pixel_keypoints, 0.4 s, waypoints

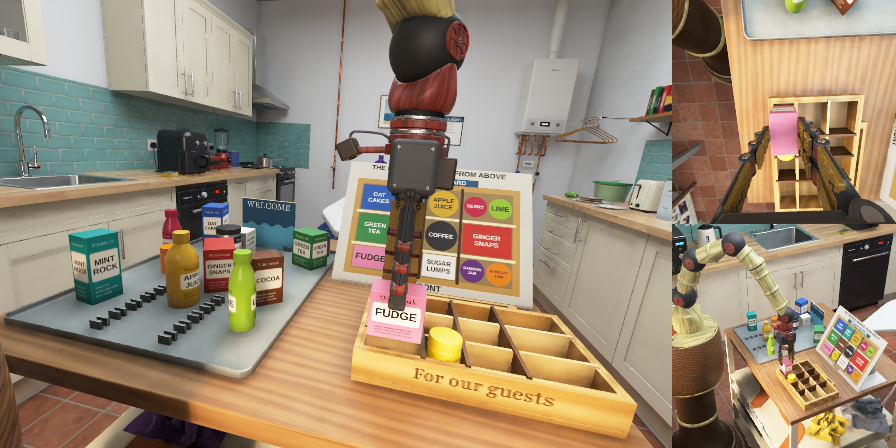R 80 79 409, -7 97 21, 22 -19 96, 41. Base. Camera 288, 7 -97 -22

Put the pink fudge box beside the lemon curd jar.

R570475510559625518561598503 B500500500
